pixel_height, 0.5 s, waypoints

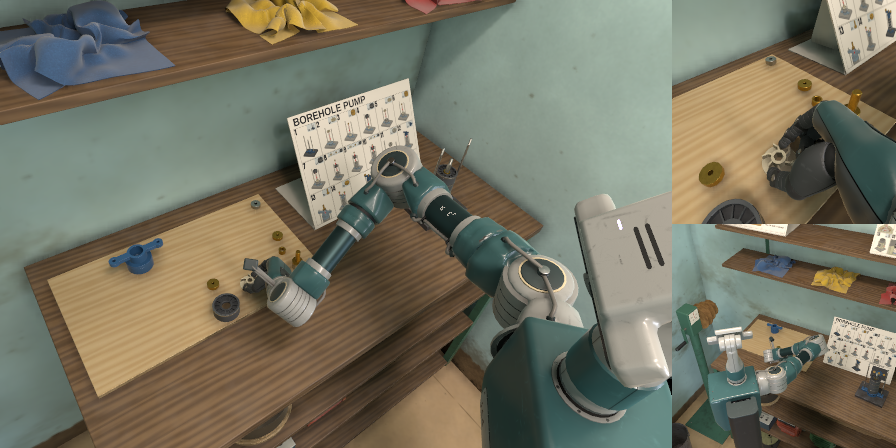R -95 862 617, -61 76 21, 32 0 95, 15, tips 15 26 124, 16 68 126, 6 44 70, -10 40 62, -21 39 56. Base. Camera 886, 8 72 69, 99 -12 0

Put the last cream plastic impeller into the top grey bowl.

R251274045500500500485t501511497i501489497m500500495r500501495l500500497 B500500500
